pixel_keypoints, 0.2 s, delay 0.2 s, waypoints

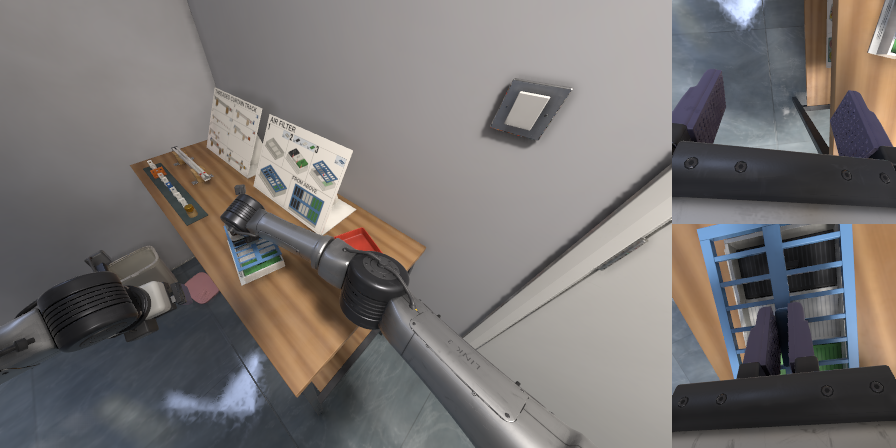R -260 27 668, -29 27 92, 86 -34 38, 11. L -357 168 445, -25 34 91, 85 -38 37, 94. Base. Camera 1389, 0 -70 -72

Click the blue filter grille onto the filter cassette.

R410501521410519520417515514 L283626499352603500287647500 B500500500
